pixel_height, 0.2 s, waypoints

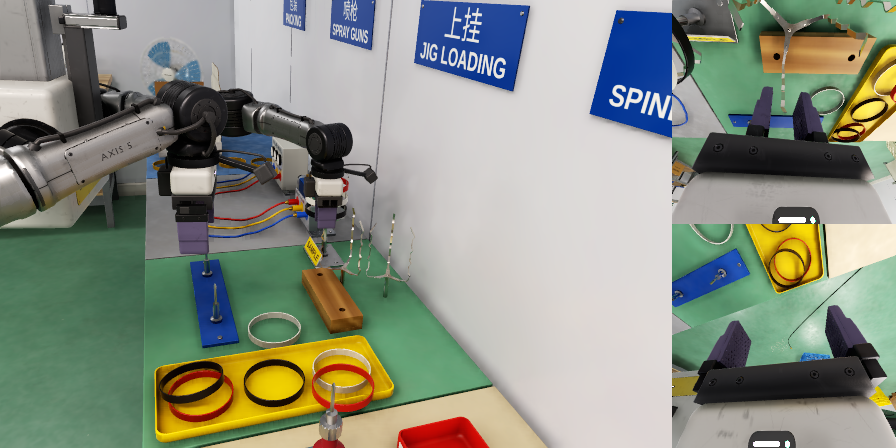R -184 321 676, 0 100 0, 15 0 -99, 94. L 2 442 1017, 0 100 0, 17 0 -98, 28. Camera 623, 2 41 91, 100 -6 0

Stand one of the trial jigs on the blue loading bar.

R197228302500500500500 L324227159500500500500
